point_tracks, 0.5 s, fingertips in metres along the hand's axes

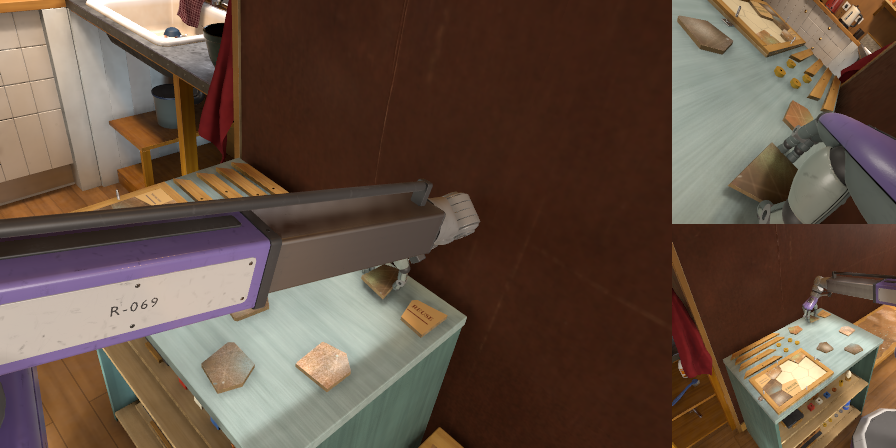R 95 105 1049, -10 81 58, -77 -43 48, 55, tips 15 11 122, 24 83 123, 6 80 123, -8 30 71, -17 31 64. Base. Camera 719, 10 -81 -58
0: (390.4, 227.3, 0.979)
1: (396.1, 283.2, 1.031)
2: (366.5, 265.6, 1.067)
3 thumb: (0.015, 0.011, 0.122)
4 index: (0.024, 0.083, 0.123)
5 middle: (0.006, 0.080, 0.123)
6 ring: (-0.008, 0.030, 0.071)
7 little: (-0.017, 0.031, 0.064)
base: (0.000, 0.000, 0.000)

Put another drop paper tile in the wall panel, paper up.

0: (339.9, 199.0, 0.951)
1: (342.1, 258.6, 0.998)
2: (326.8, 241.5, 1.039)
3 thumb: (0.016, 0.015, 0.122)
4 index: (0.023, 0.078, 0.123)
5 middle: (0.006, 0.077, 0.122)
6 ring: (-0.008, 0.030, 0.070)
7 little: (-0.017, 0.031, 0.065)
